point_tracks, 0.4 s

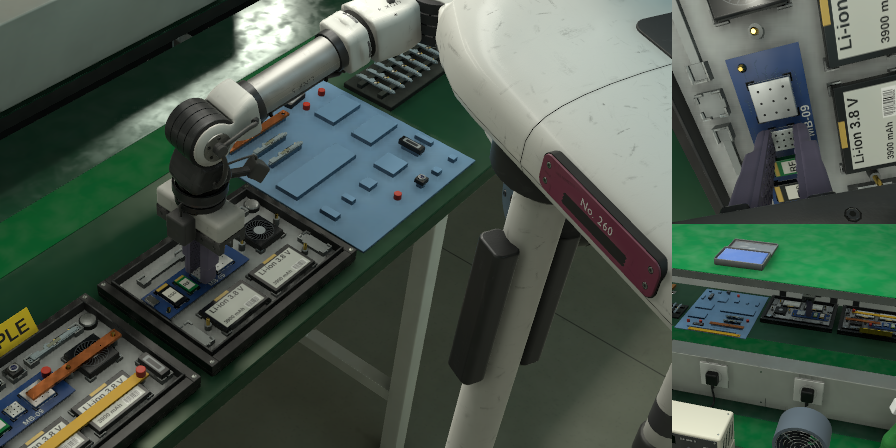R -178 58 1434, -8 74 67, 77 47 -43, 17. Base. Camera 1040, 7 -74 -67
0: (199.5, 197.9, 1.354)
1: (189.5, 260.2, 1.442)
2: (209.6, 273.8, 1.426)
base: (0.000, 0.000, 0.000)

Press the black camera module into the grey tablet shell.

0: (214.1, 175.4, 1.346)
1: (199.0, 236.6, 1.437)
2: (227.6, 255.7, 1.415)
